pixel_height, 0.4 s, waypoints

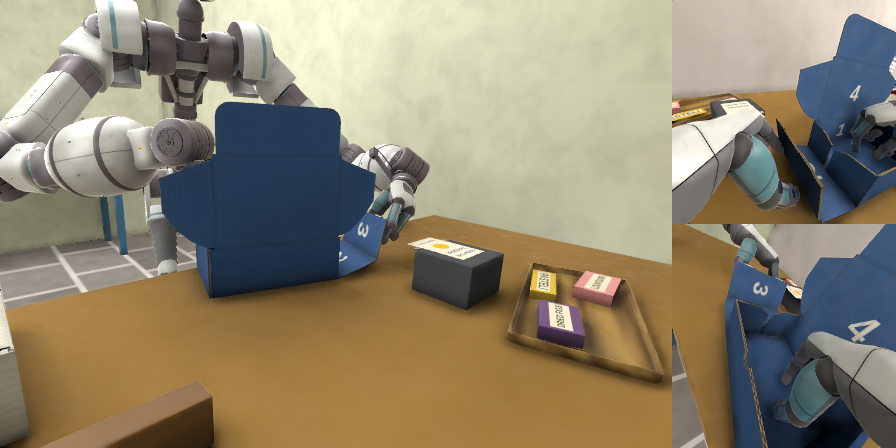R -149 252 681, 1 100 -1, 97 -1 -24, 17, tips 21 32 153, 23 84 155, 9 55 93. L 82 226 798, -59 75 -30, -35 11 93, 37, tips 22 -19 153, 21 -99 155, 9 -54 93. Base. Camera 276, 1 24 97, 100 -4 0

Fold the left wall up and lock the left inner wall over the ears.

R250271009500500500505t500496501i499502500m500500500 L364227074491526477488t500490499i501510499m500500496 B500500500
